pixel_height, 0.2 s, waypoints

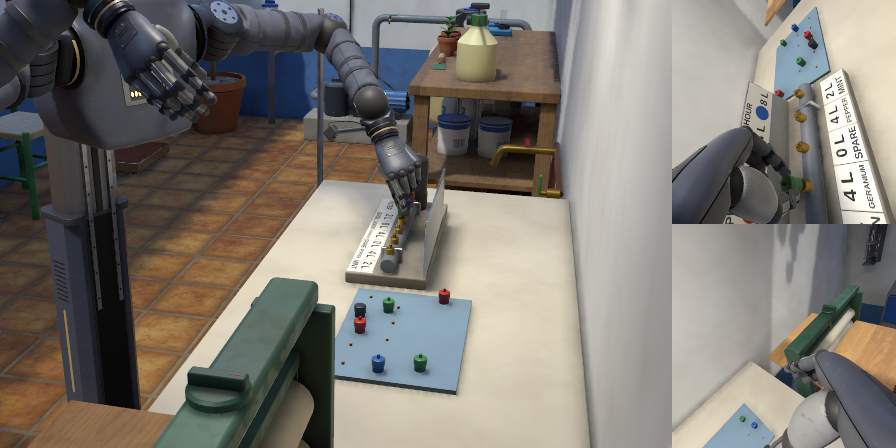R -179 247 1138, 71 67 23, 21 11 -97, 96, tips 15 -12 123, 21 106 124, 4 106 125, -13 107 122, -28 104 102. L 142 599 1644, 27 96 5, -24 2 97, 6, tips 15 -32 124, 16 -61 125, 7 -45 62, -10 -43 56, -22 -42 51. Base. Camera 696, 0 36 93, 100 -1 0

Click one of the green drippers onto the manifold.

R201085449 L400206092500500500494t504469486i506530485m500500500r500500500l500500500 B500500500
